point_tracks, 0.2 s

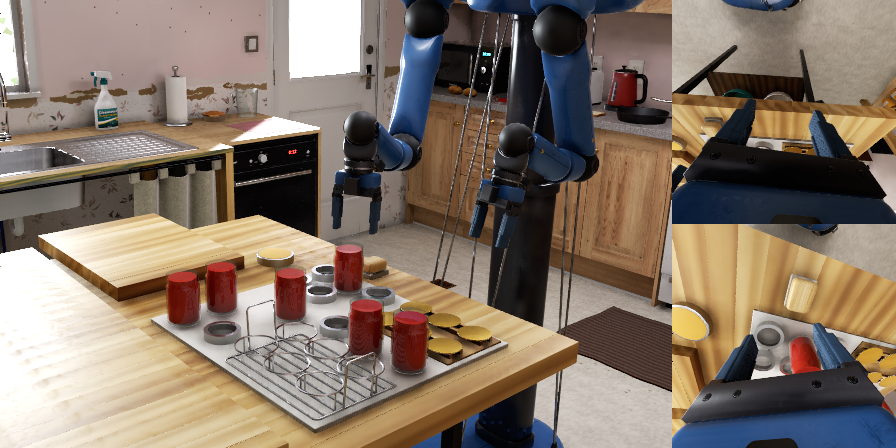R 43 4 1811, -6 98 20, 92 13 -37, 79. L 341 30 1781, -24 96 15, 54 26 -80, 76. Base. Camera 669, 1 -95 -30
0: (357.4, 172.5, 1.787)
1: (334.1, 222.0, 1.829)
2: (374.3, 227.7, 1.793)
10: (502.3, 184.4, 1.764)
11: (502.9, 242.2, 1.743)
12: (473.0, 230.6, 1.820)
base: (0.000, 0.000, 0.000)

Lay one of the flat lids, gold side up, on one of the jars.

0: (365.8, 168.8, 1.780)
1: (342.0, 220.4, 1.800)
2: (382.6, 222.7, 1.802)
10: (496.4, 183.4, 1.747)
11: (487.7, 239.3, 1.714)
12: (459.8, 227.1, 1.793)
